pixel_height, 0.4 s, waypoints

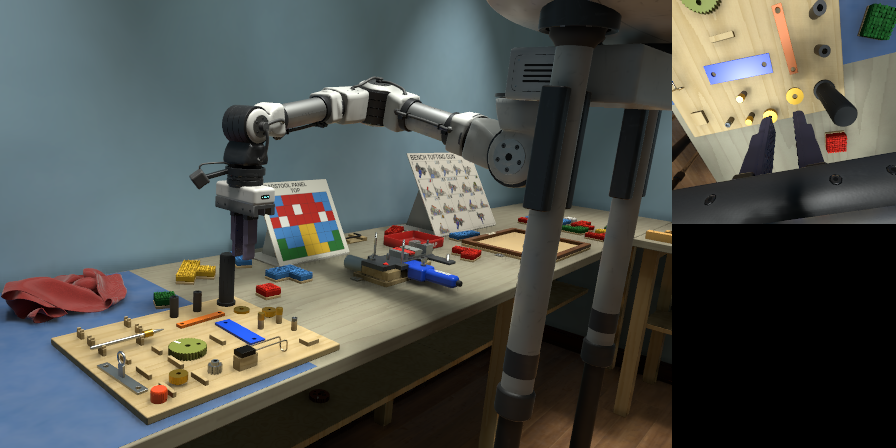R -148 262 966, 1 100 0, -73 1 69, 21. Base. Camera 397, 1 20 98, 100 -7 0

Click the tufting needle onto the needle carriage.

R165275117500500501500 B500500500
